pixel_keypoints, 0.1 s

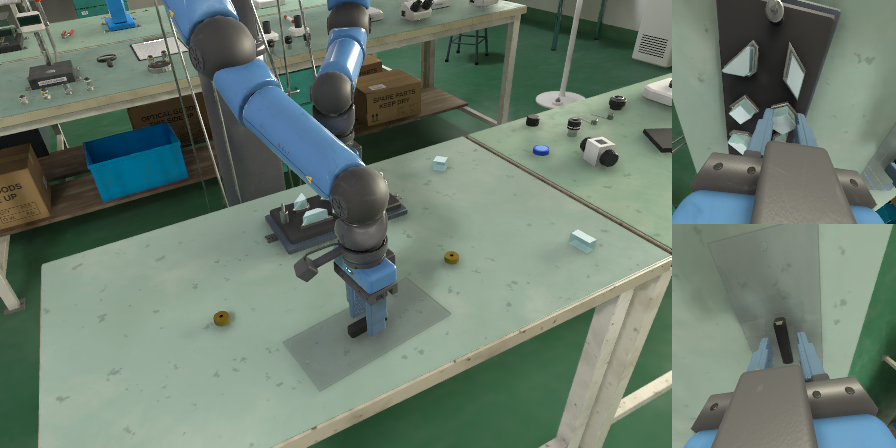R 48 145 782, 8 82 57, 54 45 -71, 38. L 9 -48 1009, 7 82 57, 44 49 -75, 31. Base. Camera 596, -7 -82 -57

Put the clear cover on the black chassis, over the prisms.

R526553506520628502540656508 L499387505509475506499460501 B500500500
